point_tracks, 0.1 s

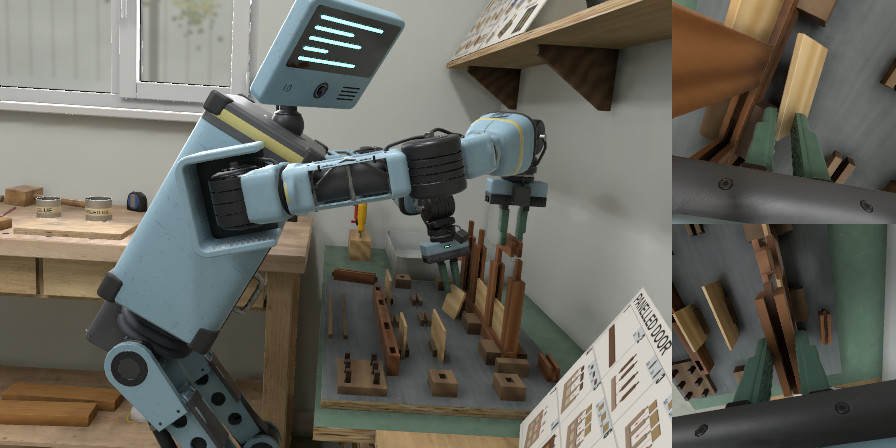R 354 32 1258, -6 98 19, 100 6 1, 21. L 290 157 1550, 20 97 10, -96 22 -16, 15. Base. Camera 504, 6 -98 -18
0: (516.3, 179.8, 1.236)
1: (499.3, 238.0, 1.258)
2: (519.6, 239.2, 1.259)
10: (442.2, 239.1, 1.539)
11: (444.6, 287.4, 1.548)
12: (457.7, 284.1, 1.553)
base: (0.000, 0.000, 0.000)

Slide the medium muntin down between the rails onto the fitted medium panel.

0: (516.3, 179.7, 1.236)
1: (504.6, 238.3, 1.258)
2: (514.4, 238.8, 1.258)
10: (438.5, 238.4, 1.535)
11: (441.7, 286.5, 1.546)
12: (453.5, 283.4, 1.551)
